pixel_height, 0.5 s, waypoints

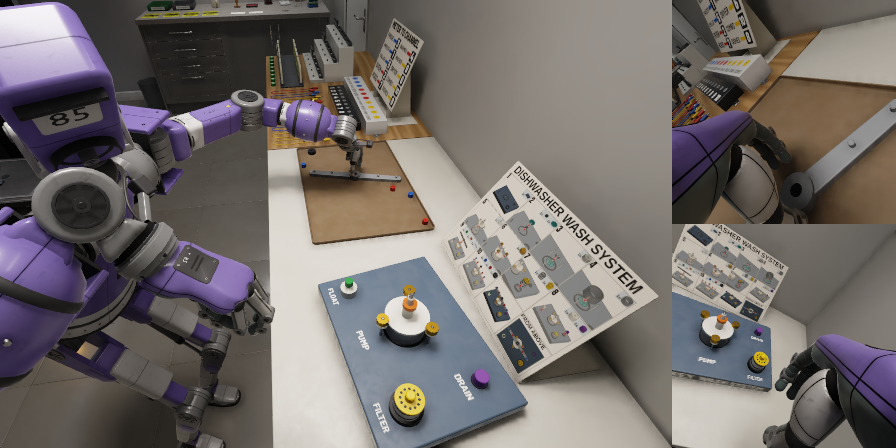R -136 398 260, 0 100 0, 99 0 -10, 39, tips 15 20 125, 24 74 126, 6 74 126, -10 40 66. L 63 684 1072, 0 100 0, -27 0 -96, 54, tips 15 -12 125, 24 -81 126, 6 -82 126, -10 -40 66. Base. Camera 730, 0 66 75, 100 1 0

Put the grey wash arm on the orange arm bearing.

R234318332500500500501t500500500i500500500r500500500 L354173020501500499501t500501499i500500500r500499499 B500500500
